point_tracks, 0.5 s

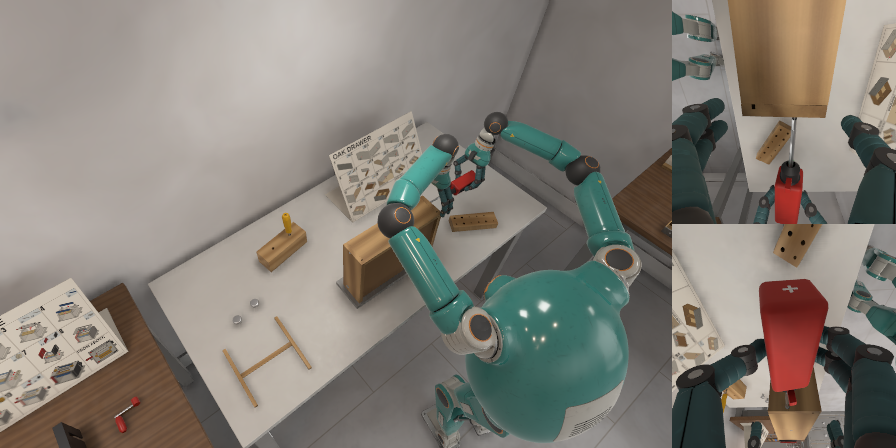R 449 -151 1519, -26 72 65, 61 64 -47, 34, tips 0 -22 142, 12 30 148, -12 30 148. L 318 -82 1423, 1 60 80, -56 -66 51, 112, tips 0 65 145, 12 -64 147, -12 -64 147. Base. Camera 1403, -2 -60 -80
0: (478.0, 152.1, 1.441)
1: (456.2, 175.6, 1.532)
2: (467.8, 184.8, 1.506)
3: (0.000, -0.022, 0.142)
4: (0.012, 0.030, 0.148)
5: (-0.012, 0.030, 0.148)
10: (437.6, 173.2, 1.328)
11: (418.1, 186.2, 1.457)
12: (444.9, 211.1, 1.390)
13: (0.000, 0.065, 0.145)
14: (0.012, -0.064, 0.147)
15: (-0.012, -0.064, 0.147)
base: (0.000, 0.000, 0.000)

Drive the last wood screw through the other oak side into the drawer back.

0: (477.7, 152.1, 1.440)
1: (457.5, 177.0, 1.526)
2: (465.9, 183.6, 1.507)
3: (0.000, 0.016, 0.121)
4: (0.012, -0.011, 0.130)
5: (-0.012, -0.011, 0.129)
10: (439.1, 167.1, 1.305)
11: (419.1, 180.8, 1.434)
12: (446.5, 206.0, 1.367)
13: (0.000, 0.066, 0.146)
15: (-0.012, -0.064, 0.146)
